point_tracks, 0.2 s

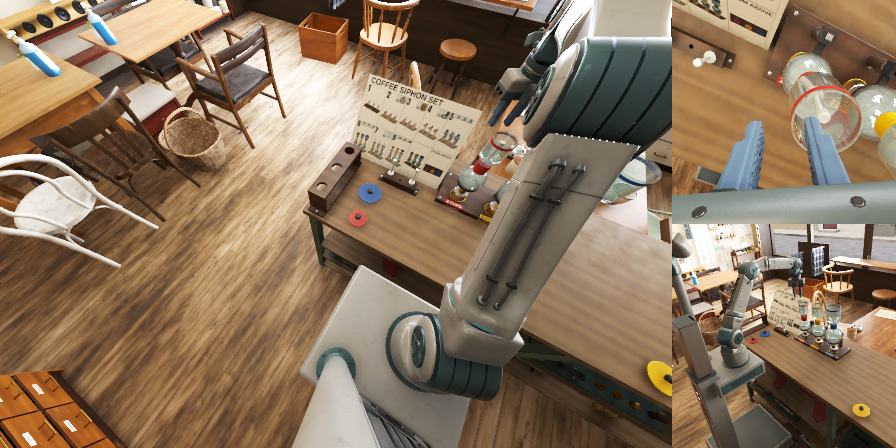R 438 -275 595, 2 43 90, 100 1 -3, 31. Base. Camera 1521, 0 -45 -89
0: (535.5, 72.5, 0.487)
1: (490.3, 119.5, 0.596)
2: (509.7, 119.4, 0.595)
base: (0.000, 0.000, 0.000)

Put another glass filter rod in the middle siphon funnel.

0: (504.7, 80.7, 0.519)
1: (467.2, 124.0, 0.627)
2: (485.5, 123.9, 0.626)
